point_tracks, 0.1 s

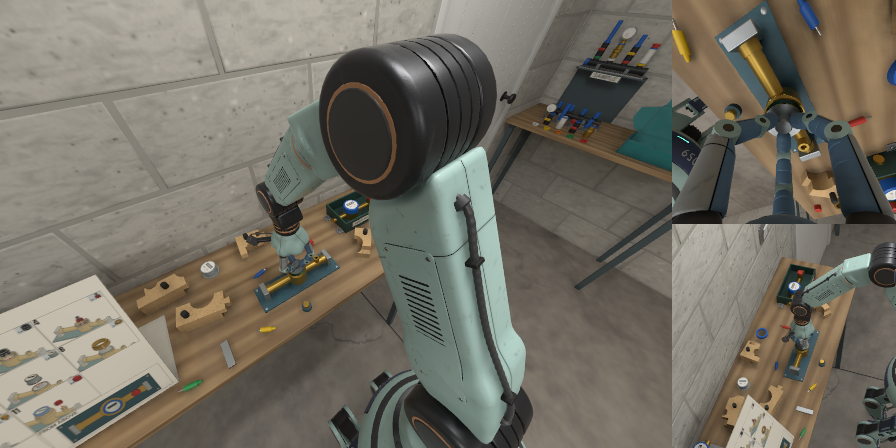R -115 110 677, 0 68 73, 38 -68 63, 16, tips 0 -16 146, 13 8 146, -14 8 146. Base. Camera 655, 0 -69 -73
0: (288.1, 234.5, 0.590)
1: (291.0, 267.2, 0.666)
2: (297.3, 257.2, 0.689)
3: (0.000, -0.016, 0.146)
4: (0.013, 0.008, 0.146)
5: (-0.014, 0.008, 0.146)
base: (0.000, 0.000, 0.000)

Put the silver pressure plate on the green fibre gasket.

0: (289.2, 236.9, 0.598)
1: (293.3, 266.9, 0.679)
2: (296.9, 261.0, 0.693)
3: (0.000, -0.011, 0.143)
4: (0.007, 0.003, 0.143)
5: (-0.008, 0.005, 0.143)
